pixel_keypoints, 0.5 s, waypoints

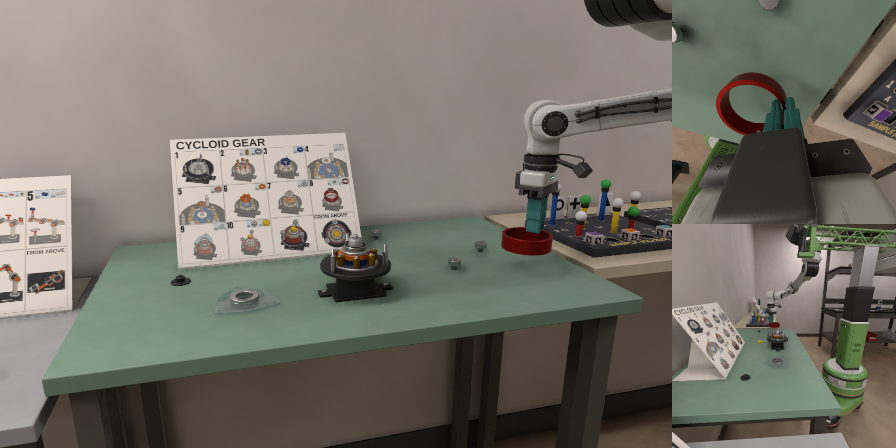R 427 4 1066, 2 96 27, 66 -22 72, 8. Base. Camera 389, -1 -96 -28

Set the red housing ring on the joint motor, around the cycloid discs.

R659384460653472463657469459 B500500500
